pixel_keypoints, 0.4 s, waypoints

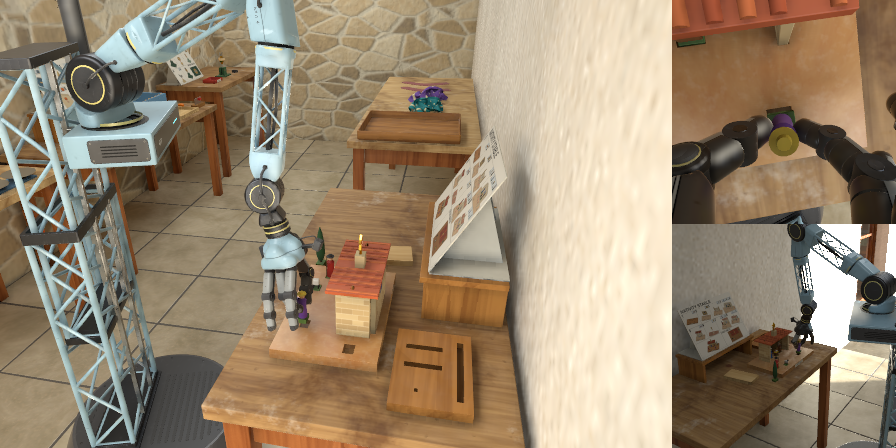R -83 185 1195, 28 92 28, -40 37 -84, 16, tips 0 -22 175, 30 94 176, 0 18 177, -30 95 176. Camera 789, -2 -90 -45

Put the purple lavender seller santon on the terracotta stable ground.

R450547502467611496463618507t500507498i500500500m500488495r500500500
